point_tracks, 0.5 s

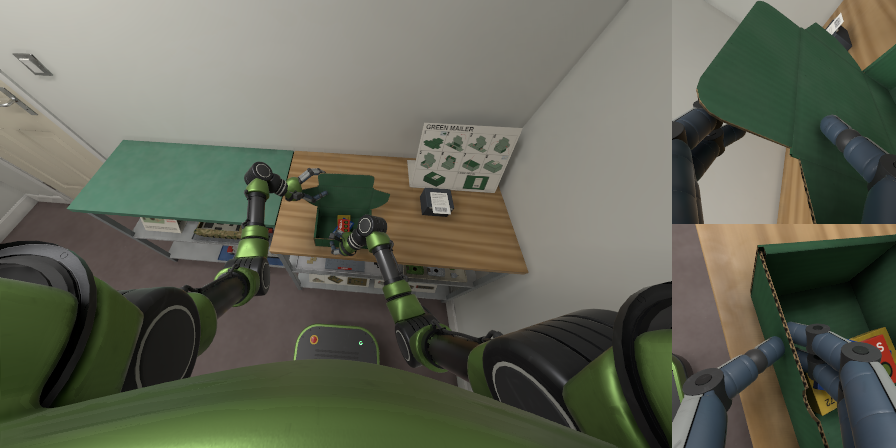R -12 71 921, -50 -2 87, 30 -94 15, 0, tips 0 -7 144, 12 7 146, -12 8 146. L -48 -152 852, 94 -22 26, 4 83 55, 59, tips 0 39 145, 12 -37 146, -12 -38 147. Base. Camera 1702, 0 -49 -87
0: (348.0, 243.2, 0.816)
1: (331.3, 242.6, 0.919)
2: (332.7, 238.0, 0.922)
3: (0.000, -0.007, 0.144)
4: (0.012, 0.007, 0.146)
5: (-0.012, 0.008, 0.146)
10: (291.0, 188.8, 0.820)
11: (323.0, 192.6, 0.874)
12: (321.5, 173.2, 0.830)
13: (0.000, 0.039, 0.145)
14: (0.012, -0.037, 0.146)
15: (-0.012, -0.038, 0.147)
base: (0.000, 0.000, 0.000)

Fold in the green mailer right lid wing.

0: (348.1, 243.1, 0.816)
1: (331.4, 242.6, 0.919)
2: (332.9, 237.9, 0.922)
3: (0.000, 0.016, 0.130)
4: (0.012, -0.015, 0.134)
5: (-0.012, -0.014, 0.135)
10: (290.3, 196.2, 0.836)
11: (322.1, 190.7, 0.855)
12: (320.7, 185.2, 0.822)
13: (0.000, 0.014, 0.140)
14: (0.012, -0.019, 0.143)
15: (-0.012, -0.019, 0.144)
